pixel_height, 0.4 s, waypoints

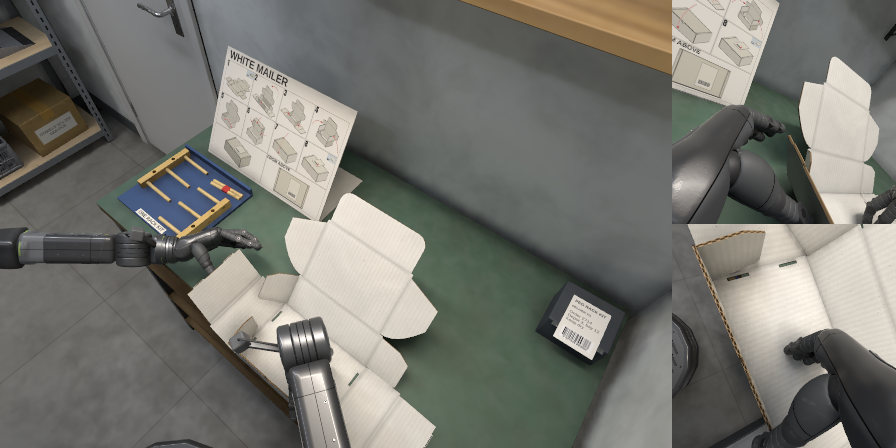R -67 816 216, -8 87 -49, 8 50 87, 96, tips 16 -10 122, 21 105 125, 4 106 125, -12 107 122, -28 104 102. L -207 769 460, 81 27 -52, -57 13 -81, 96, tips 14 12 123, 21 -101 126, 4 -106 126, -12 -107 122, -28 -103 103. Base. Camera 862, 0 81 59, 100 0 0

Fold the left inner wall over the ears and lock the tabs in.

R298391036496499503500t498503501i500502499m503516497r500501500 L251268081476509527500t502498501i500496498m500500500r500500500l500499499 B500500500
